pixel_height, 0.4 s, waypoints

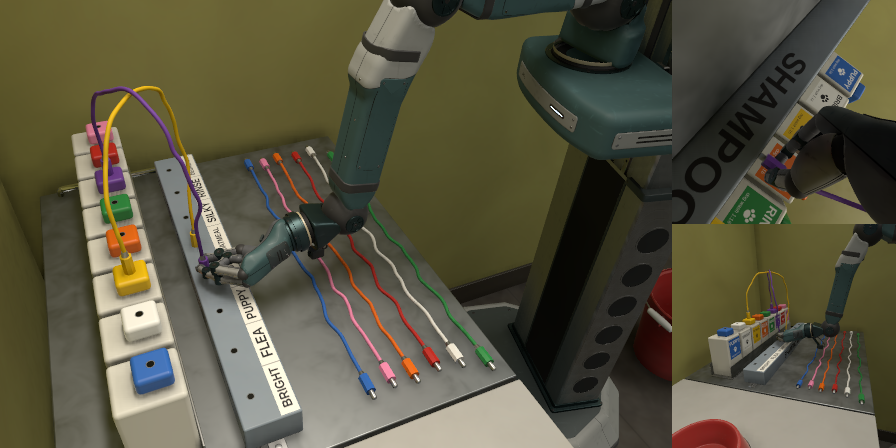R -199 645 682, -96 17 21, -20 3 -98, 2, tips 17 35 124, 16 58 125, 7 45 63. Base. Camera 726, 1 64 77, 100 -1 0

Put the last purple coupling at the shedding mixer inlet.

R207267071500500499498t504524491i504477489m500500500 B500500501
